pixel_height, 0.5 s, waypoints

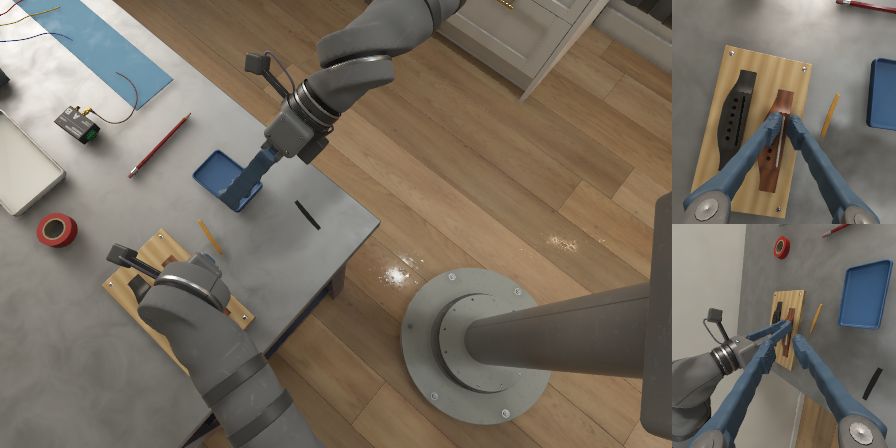R -145 565 224, -67 62 -41, 21 69 69, 26. L -257 697 122, -35 89 29, 63 0 77, 9. Camera 735, 0 96 29, 100 0 0

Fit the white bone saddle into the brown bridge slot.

R236190170501500499500 L184277042499500499501
